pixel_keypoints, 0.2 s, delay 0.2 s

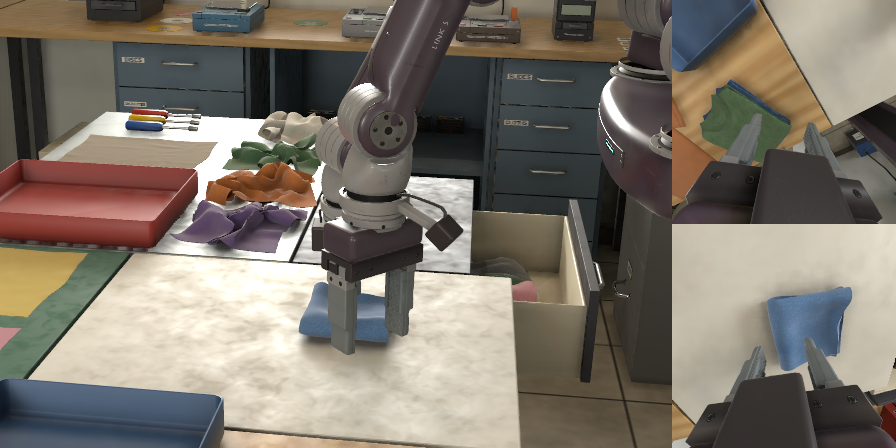R 16 101 1441, 1 89 46, 12 -46 88, 56. L 36 110 1103, -2 94 35, 79 -20 58, 62. Base. Camera 1456, 2 -94 -34

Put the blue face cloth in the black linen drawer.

R509522501508659504514612503 L536495500 B500500500
